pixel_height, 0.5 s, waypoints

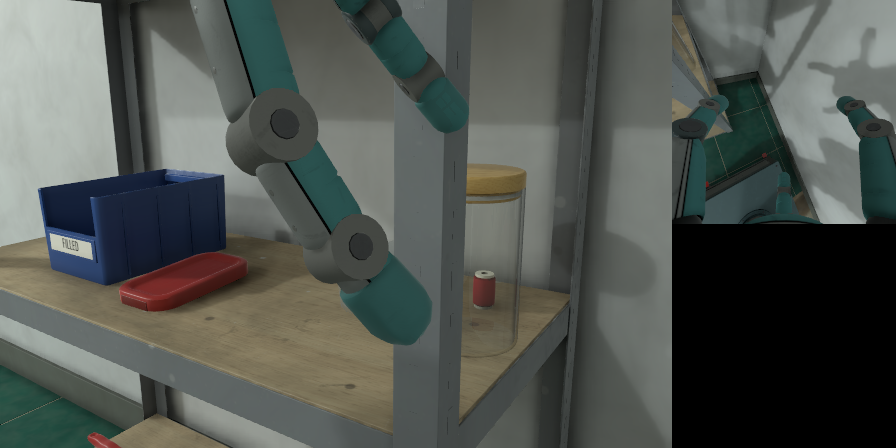R 65 9 228, 66 75 7, 11 0 -99, 165, tips 0 -95 182, 79 46 184, -79 46 184. Camera 265, 0 23 97, 100 2 0

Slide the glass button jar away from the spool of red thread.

R326166227499480492484t500511499i489494499m511494499
